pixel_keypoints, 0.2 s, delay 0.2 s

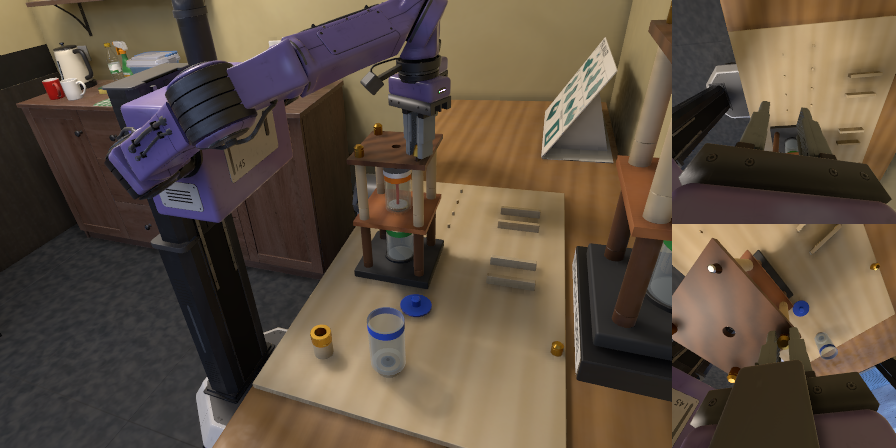R 145 -132 781, 11 84 53, 61 37 -70, 17. L 211 -271 1077, 10 84 53, 79 26 -56, 38. Base. Camera 627, -10 -84 -53

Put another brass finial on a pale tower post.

R581271492577375485585379500 L587253500597332500576328500 B500500500
